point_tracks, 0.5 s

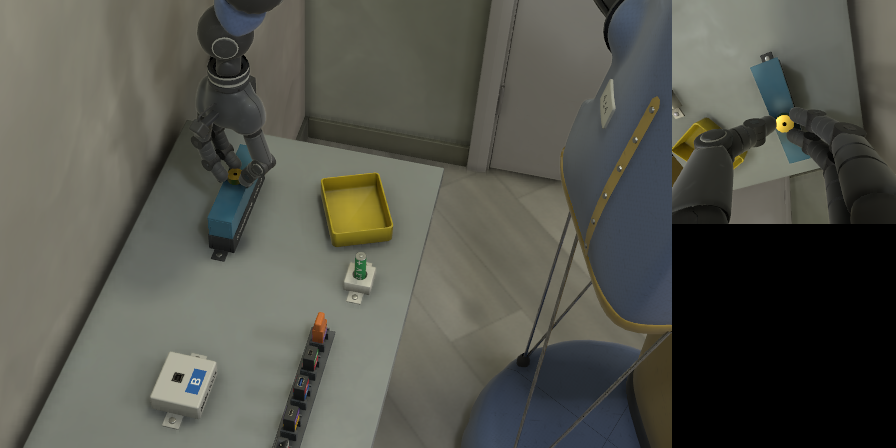R -153 -83 1710, -2 67 74, -80 -45 39, 14, tips 0 -21 176, 15 16 178, -15 15 177. Camera 2117, 2 -67 -74
0: (230.4, 109.8, 1.621)
1: (243.2, 173.3, 1.703)
2: (226.0, 163.7, 1.717)
3: (0.000, -0.021, 0.176)
4: (0.015, 0.016, 0.178)
5: (-0.015, 0.015, 0.177)

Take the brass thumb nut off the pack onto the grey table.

0: (230.3, 109.1, 1.618)
1: (240.8, 168.2, 1.707)
2: (227.8, 166.9, 1.708)
3: (0.000, -0.014, 0.173)
4: (0.015, 0.008, 0.176)
5: (-0.015, 0.009, 0.175)
